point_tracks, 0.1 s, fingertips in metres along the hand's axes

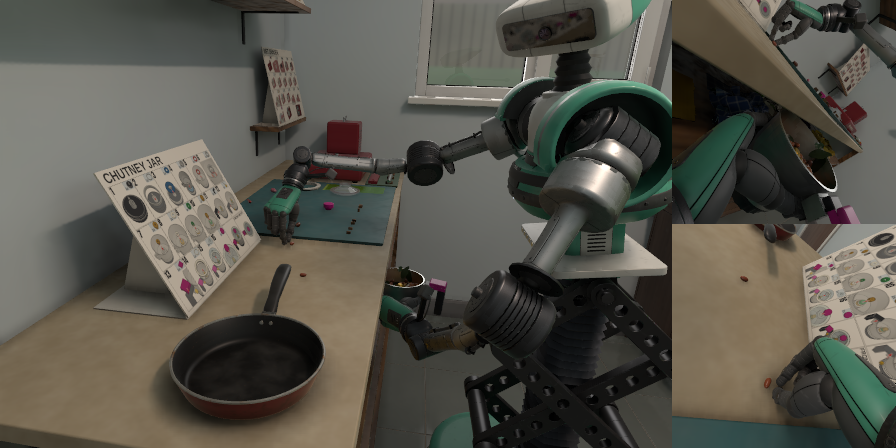R -132 39 1223, -3 95 31, -47 27 -84, 0, tips 15 38 124, 16 56 126, 7 43 74, -10 40 66, -22 39 60. L 162 171 1152, 36 -23 90, 93 14 -34, 96, tips 11 8 124, 21 -112 120, 3 -107 125, -13 -103 122, -28 -101 104. Base. Camera 1244, 3 -95 -32
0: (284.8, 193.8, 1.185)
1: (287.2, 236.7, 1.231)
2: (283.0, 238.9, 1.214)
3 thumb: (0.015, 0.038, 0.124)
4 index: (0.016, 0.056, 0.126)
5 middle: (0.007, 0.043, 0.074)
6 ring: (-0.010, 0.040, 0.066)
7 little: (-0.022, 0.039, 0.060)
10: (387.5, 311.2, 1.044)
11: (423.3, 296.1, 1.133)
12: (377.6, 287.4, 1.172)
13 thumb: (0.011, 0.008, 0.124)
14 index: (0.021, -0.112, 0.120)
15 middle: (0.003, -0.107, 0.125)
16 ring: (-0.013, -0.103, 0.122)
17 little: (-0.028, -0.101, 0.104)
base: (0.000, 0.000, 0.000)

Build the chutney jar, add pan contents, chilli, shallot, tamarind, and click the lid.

0: (284.8, 194.0, 1.185)
1: (287.2, 236.9, 1.231)
2: (283.0, 239.2, 1.214)
3 thumb: (0.015, 0.037, 0.124)
4 index: (0.015, 0.058, 0.125)
10: (387.5, 310.7, 1.044)
11: (421.4, 295.3, 1.134)
12: (379.4, 287.4, 1.170)
13 thumb: (0.015, -0.026, 0.127)
14 index: (0.021, -0.094, 0.125)
15 middle: (0.005, -0.091, 0.125)
16 ring: (-0.012, -0.099, 0.123)
